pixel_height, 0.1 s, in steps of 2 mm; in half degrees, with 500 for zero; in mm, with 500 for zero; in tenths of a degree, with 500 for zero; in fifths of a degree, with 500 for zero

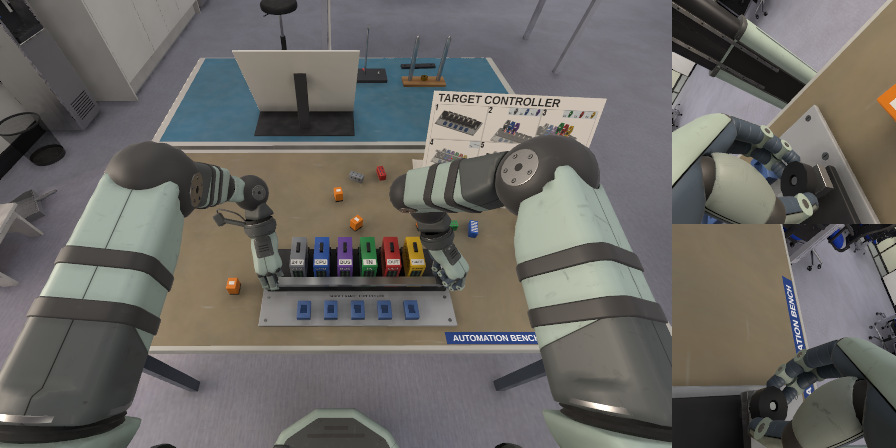R 243 618 316, -5 100 0, 70 3 -71, 22, tips 14 21 105, 20 57 105, 5 56 105, -8 36 46. L -147 618 317, 7 100 1, -23 1 97, 23, tips 13 -23 104, 19 -59 105, 5 -57 106, -8 -36 47. Base. Head 0 53. Camera 1492, 0 80 60, 100 0 0

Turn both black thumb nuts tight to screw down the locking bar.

R442276437498533501485t503522493i499490498m500489496r500500500 L270276438501533501485t501480494i499510497m500511496r500500500
